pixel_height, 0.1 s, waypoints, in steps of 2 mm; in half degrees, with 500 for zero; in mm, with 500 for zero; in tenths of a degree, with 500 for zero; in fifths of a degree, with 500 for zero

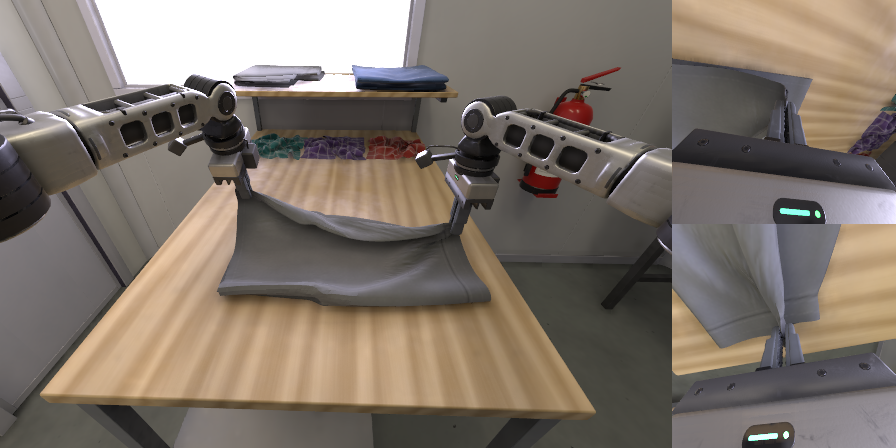R 239 330 457, 0 100 0, 3 0 100, 6. L -193 294 534, 1 95 30, 2 -30 95, 3. Base. Head 0 35. Camera 1197, 0 58 81, 100 0 0

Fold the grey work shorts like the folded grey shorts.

R453227430501500501498 L246193446499499500501 B500500500 E499500
